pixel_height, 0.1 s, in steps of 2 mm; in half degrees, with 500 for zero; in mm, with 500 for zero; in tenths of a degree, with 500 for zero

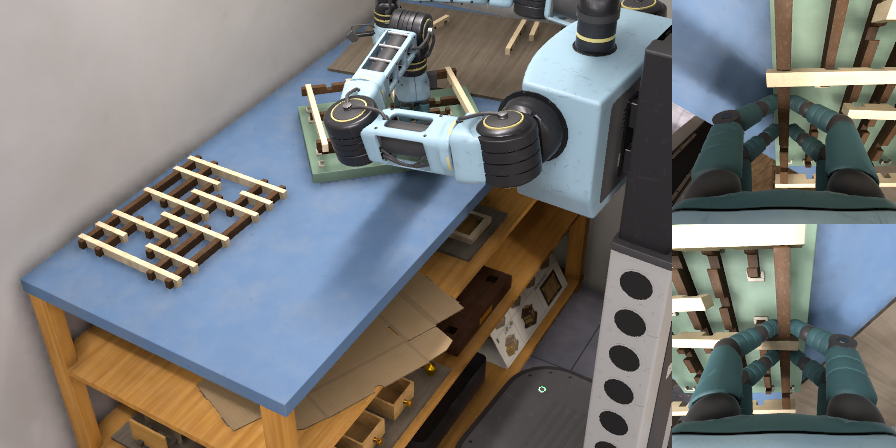R 59 1024 1883, 0 100 0, -14 0 99, 6, tips 19 -11 130, 19 11 130, -19 12 130, -19 -10 130. L 94 1022 1664, 0 100 0, -15 0 99, 5, tips 19 11 130, 19 -11 131, -19 -11 131, -19 11 131. Base. Camera 1911, -3 60 80, 100 6 0

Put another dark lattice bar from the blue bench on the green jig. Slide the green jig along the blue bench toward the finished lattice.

R389077444500500500494t500517492i500473484m500471482r500528482 L412129445500500500495t500483492i500530481m500530481r500470481 B500493497
